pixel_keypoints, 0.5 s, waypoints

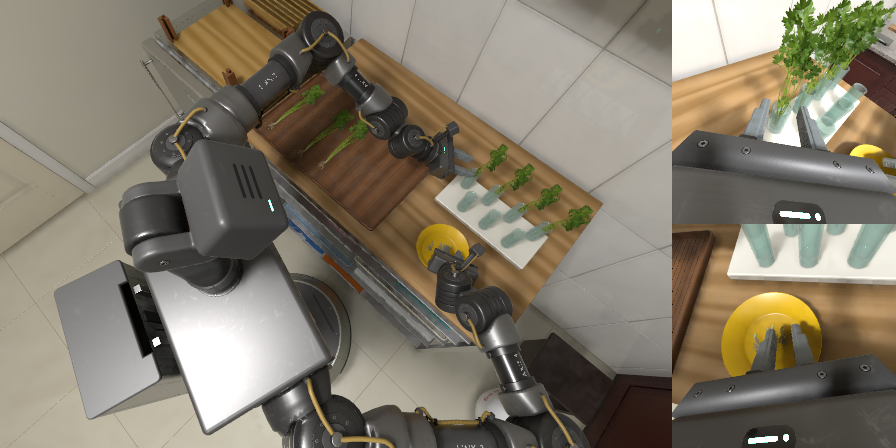R 315 78 910, 30 -32 90, 90 41 -15, 22. L 365 -160 923, 90 22 38, -8 93 -36, 38. Base. Camera 919, 0 -36 -93

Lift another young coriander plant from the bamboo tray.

R597574439592524431604538442 L565373461593409501589382501 B500500499
